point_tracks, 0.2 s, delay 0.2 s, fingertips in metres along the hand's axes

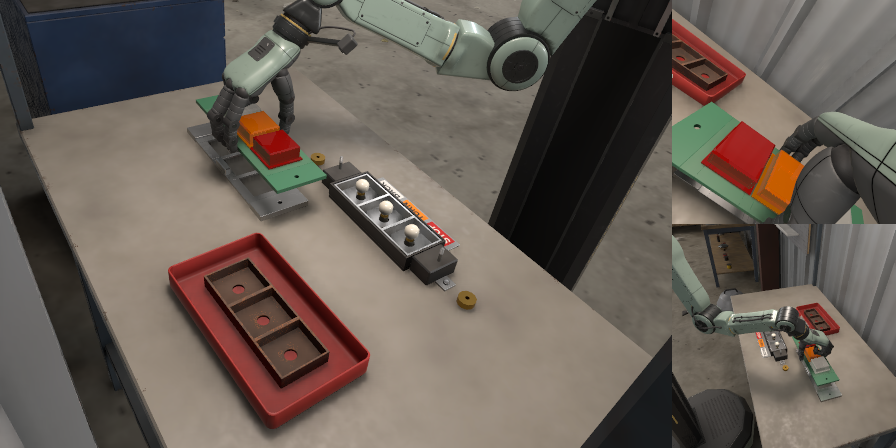R -135 -157 943, -11 75 65, -82 31 -49, 87, tips 19 4 149, 31 110 150, 8 110 150, -13 50 71. Base. Camera 597, 10 -75 -65
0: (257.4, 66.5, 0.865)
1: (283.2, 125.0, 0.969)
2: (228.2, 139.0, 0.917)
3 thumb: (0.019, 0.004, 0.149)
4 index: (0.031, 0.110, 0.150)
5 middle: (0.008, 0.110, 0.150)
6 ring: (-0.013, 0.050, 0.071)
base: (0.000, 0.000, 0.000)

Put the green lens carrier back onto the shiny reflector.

0: (307.0, 83.7, 0.836)
1: (324.9, 143.0, 0.937)
2: (278.3, 156.5, 0.892)
3 thumb: (0.020, 0.024, 0.149)
4 index: (0.030, 0.099, 0.151)
5 middle: (0.008, 0.101, 0.149)
6 ring: (-0.013, 0.052, 0.067)
